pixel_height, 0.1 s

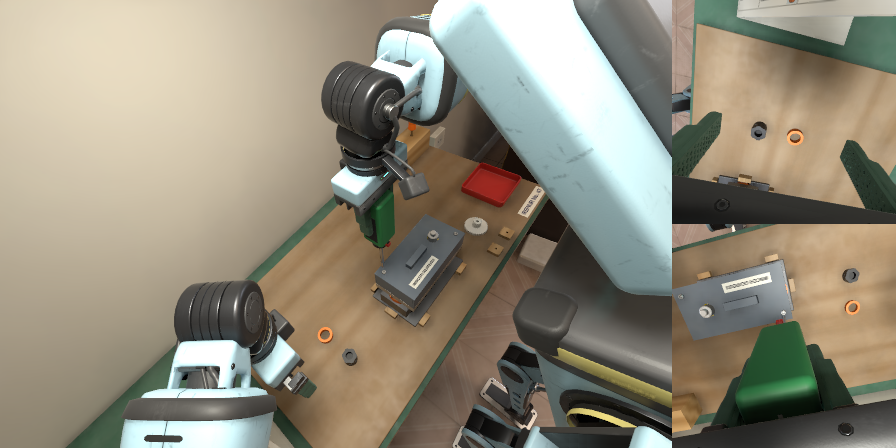R -1 393 316, 0 100 -1, -67 0 -74, 42. L -172 497 125, 0 100 0, -75 0 67, 110. Base. Camera 706, -13 78 62, 99 17 0

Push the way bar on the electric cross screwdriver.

R375216314500500500490 L282361209 B500500500
